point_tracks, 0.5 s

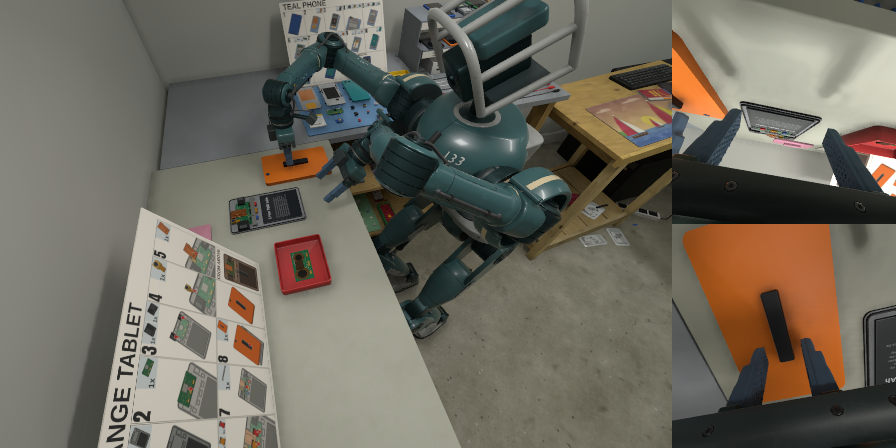R -148 -209 947, 1 61 79, 25 77 -59, 36. L -32 -107 862, -71 57 42, 26 76 -60, 86. Base. Camera 1516, -1 -61 -79
0: (281.6, 122.2, 0.852)
1: (286.0, 150.2, 0.964)
2: (288.8, 161.6, 0.931)
10: (354.8, 157.1, 0.811)
11: (328.4, 198.4, 0.830)
12: (319.6, 172.7, 0.894)
base: (0.000, 0.000, 0.000)

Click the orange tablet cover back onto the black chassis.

0: (285.5, 123.5, 0.859)
1: (289.7, 151.0, 0.971)
2: (292.6, 162.4, 0.938)
10: (354.5, 157.4, 0.812)
11: (328.2, 198.7, 0.830)
12: (319.4, 173.1, 0.894)
